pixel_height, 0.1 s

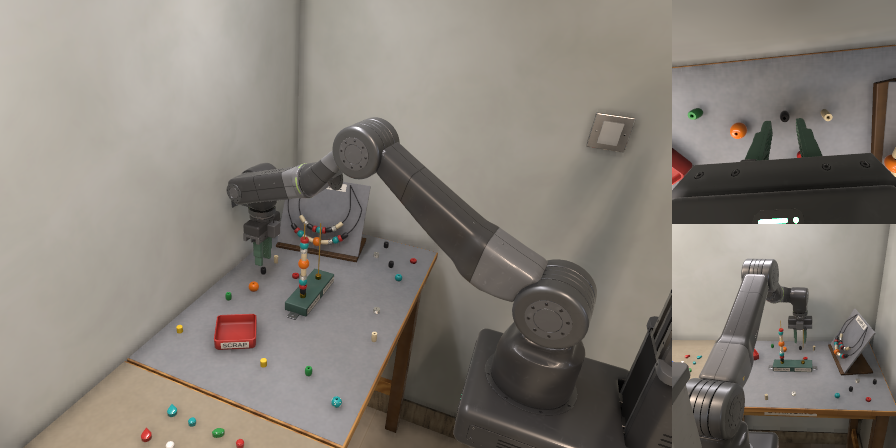R -158 696 1107, 0 100 0, 40 0 92, 31. Base. Camera 748, 3 47 88, 100 -5 0

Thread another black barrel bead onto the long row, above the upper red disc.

R262257050500500500500 B500500500
